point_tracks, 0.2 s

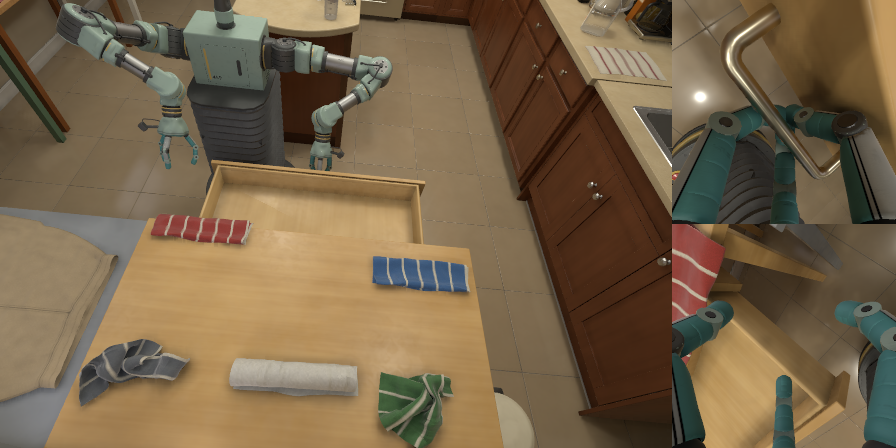R -551 -216 1236, -10 92 39, 2 -39 92, 96, tips 0 -56 147, 49 28 147, -49 28 147. L -68 -193 1468, -10 88 46, -3 46 -89, 0, tips 0 8 144, 5 -2 142, -4 -1 142. Base. Camera 1848, 7 -57 -82
0: (172.0, 124.4, 1.190)
1: (167.1, 164.0, 1.182)
2: (181.8, 156.4, 1.290)
3: (0.000, -0.056, 0.147)
4: (0.049, 0.028, 0.147)
5: (-0.049, 0.028, 0.147)
10: (320.8, 147.1, 1.413)
11: (318.2, 176.7, 1.460)
12: (318.5, 175.0, 1.477)
13: (0.000, 0.008, 0.144)
14: (0.005, -0.002, 0.142)
15: (-0.004, -0.001, 0.142)
base: (0.000, 0.000, 0.000)

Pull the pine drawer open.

0: (172.0, 124.2, 1.190)
1: (167.1, 163.9, 1.183)
2: (181.8, 156.3, 1.289)
4: (0.049, 0.029, 0.147)
10: (320.7, 146.9, 1.413)
11: (318.1, 176.6, 1.458)
12: (318.5, 174.6, 1.479)
13: (0.000, 0.000, 0.138)
14: (-0.007, 0.003, 0.134)
15: (0.008, 0.005, 0.133)
